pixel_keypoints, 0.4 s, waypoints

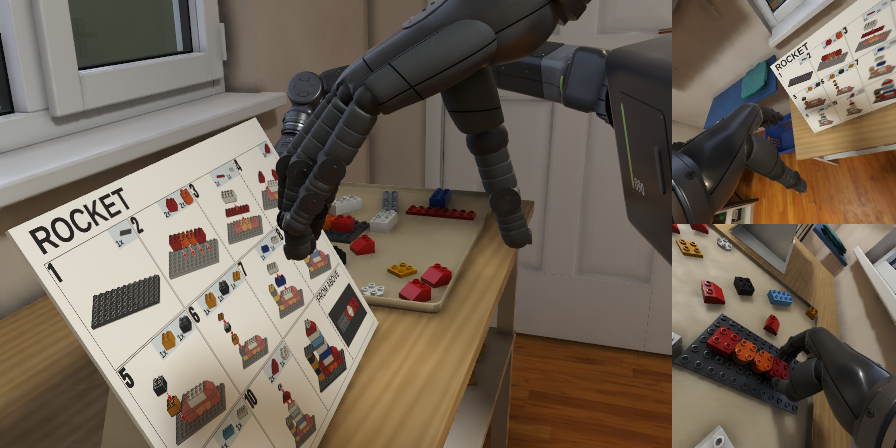R -78 -20 1225, 2 95 30, -43 28 -86, 25, tips 15 26 124, 24 66 125, 7 67 125, -10 43 56, -22 42 51. L 42 2 385, 3 95 32, 99 0 -10, 96, tips 15 12 123, 21 -106 124, 4 -106 125, -13 -107 122, -28 -104 102. Base. Camera 406, -3 -95 -32

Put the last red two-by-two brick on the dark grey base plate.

R453388501460483496452489507t504533487i497482494m499484494r500500500l500500500 L572172501675503500470503500 B500500500
